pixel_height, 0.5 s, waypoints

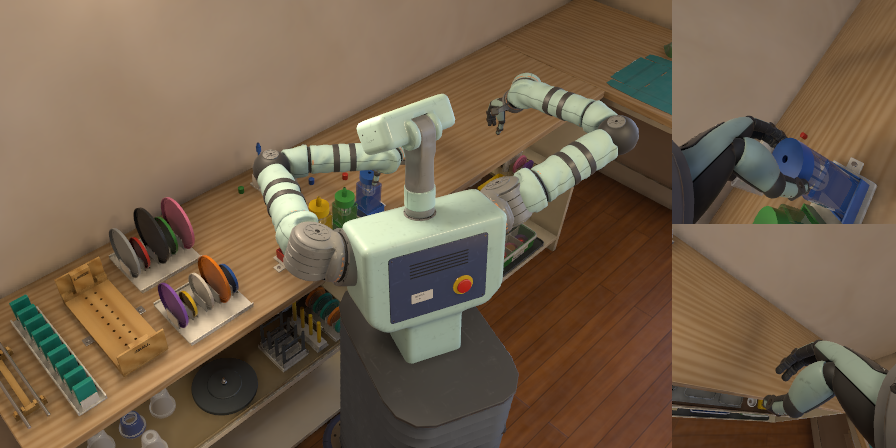R 453 1159 1660, 0 100 1, -23 -1 97, 30, tips 13 18 104, 20 61 105, 6 61 105. L 92 1214 1513, -6 99 16, 37 17 -91, 48, tips 13 -9 104, 21 -70 106, 5 -70 106. Base. Camera 1361, 0 68 73, 100 0 0

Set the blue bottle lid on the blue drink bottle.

R494126202500500500499t500500500i500500500m500501500 L368174141483500493485t501483498i499509499m500509499
